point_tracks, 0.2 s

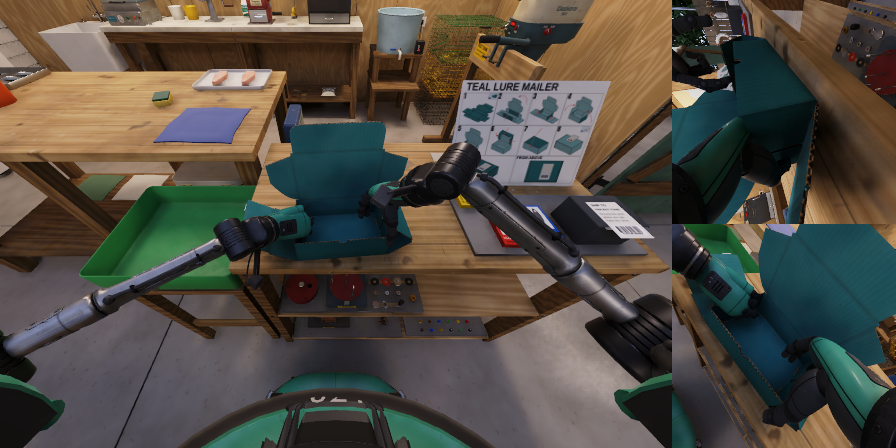R 91 5 504, -4 72 70, -46 -63 62, 84, tips 15 -3 124, 23 96 125, 6 96 125, -10 41 66, -21 39 59. L -103 -6 617, -10 -22 97, -99 7 -9, 0, tips 11 -39 122, 18 -51 124, 6 -51 123, -10 -43 56, -22 -42 51. Base. Head 0 46. Camera 497, 0 -64 -77
0: (386.1, 179.7, 0.420)
1: (389.4, 240.8, 0.472)
2: (362.8, 211.2, 0.536)
3: (0.015, -0.003, 0.124)
4: (0.023, 0.096, 0.125)
5: (0.006, 0.096, 0.125)
6: (-0.010, 0.041, 0.066)
7: (-0.021, 0.039, 0.059)
10: (294.3, 232.0, 0.501)
11: (294.0, 221.1, 0.616)
12: (301.3, 220.6, 0.618)
13: (0.011, -0.039, 0.122)
14: (0.018, -0.051, 0.124)
15: (0.006, -0.051, 0.123)
16: (-0.010, -0.043, 0.056)
17: (-0.022, -0.042, 0.051)
base: (0.000, 0.000, 0.000)
head: (-0.002, 0.798)

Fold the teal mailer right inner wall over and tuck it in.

0: (400.3, 174.9, 0.418)
1: (398.5, 234.7, 0.479)
2: (367.3, 205.1, 0.531)
10: (294.4, 234.7, 0.510)
11: (293.9, 223.9, 0.625)
12: (301.1, 223.4, 0.627)
13: (0.019, -0.067, 0.108)
14: (0.020, -0.036, 0.117)
15: (0.005, -0.038, 0.115)
16: (-0.010, -0.043, 0.055)
17: (-0.021, -0.042, 0.052)
